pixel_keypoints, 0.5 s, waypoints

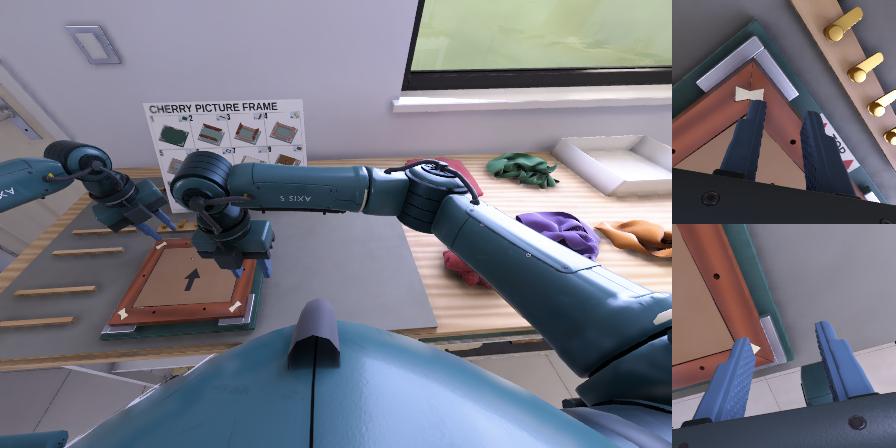R -162 90 432, 0 67 74, 100 1 -1, 46. L -423 16 548, 5 59 81, 70 -60 39, 27. Base. Head -4 48. Camera 1321, 0 -67 -74

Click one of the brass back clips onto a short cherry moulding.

R395507501399567501433568501 L311438650348481622330500603 B500500500
